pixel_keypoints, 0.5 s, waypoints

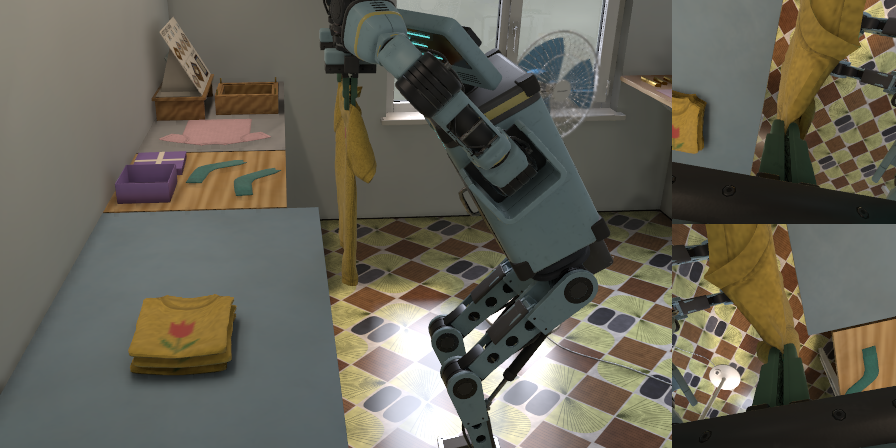R 15 -378 1925, 0 92 40, -100 3 -6, 2. L 31 -268 1677, -1 93 37, 100 -2 6, 2. Base. Camera 853, 0 -92 -40

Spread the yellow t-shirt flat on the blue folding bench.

R504241511510311511499311511 L512277512515355512509356512 B500500500
